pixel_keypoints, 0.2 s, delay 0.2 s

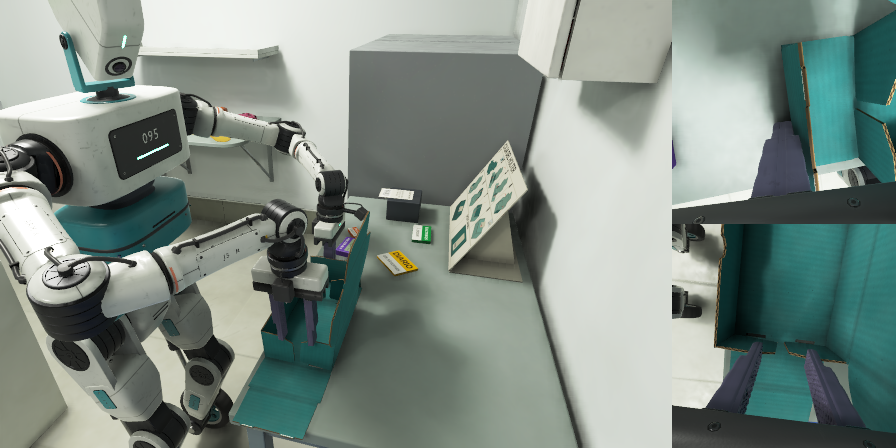R -76 217 800, 4 86 52, 96 11 -25, 50. L -18 139 1094, -2 92 38, -27 36 -89, 0. Base. Camera 650, 0 -88 -47

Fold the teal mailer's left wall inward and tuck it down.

R456605510442670509477681509 L493512495491576493493571494 B500500500
